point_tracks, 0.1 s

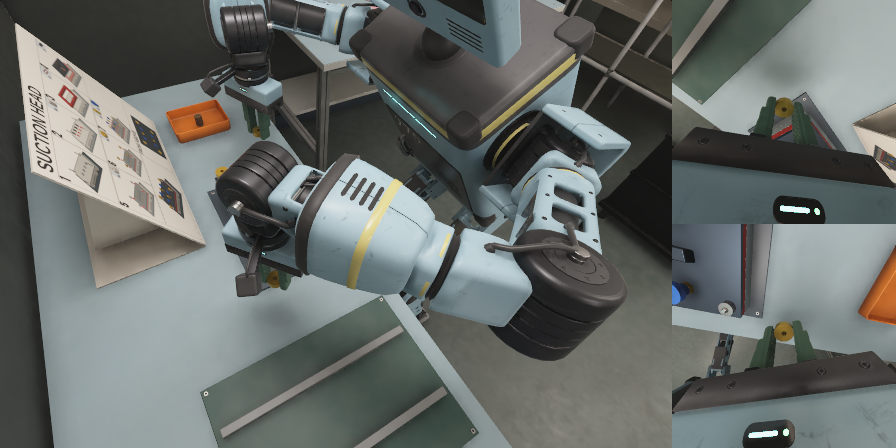R -166 -202 771, -6 61 79, -82 -48 31, 25. L -94 83 556, -5 61 79, -94 -30 17, 23. Base. Camera 589, 6 -61 -79
0: (250.5, 76.6, 0.676)
1: (265.5, 132.9, 0.764)
2: (249.8, 124.5, 0.778)
10: (266.8, 230.5, 0.461)
11: (261.7, 271.9, 0.559)
12: (287.2, 281.2, 0.552)
base: (0.000, 0.000, 0.000)

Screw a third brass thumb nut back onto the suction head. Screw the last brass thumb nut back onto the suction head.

0: (253.1, 76.2, 0.650)
1: (268.8, 132.5, 0.742)
2: (251.5, 127.7, 0.748)
10: (260.9, 212.3, 0.461)
11: (256.9, 261.0, 0.555)
12: (282.0, 261.6, 0.557)
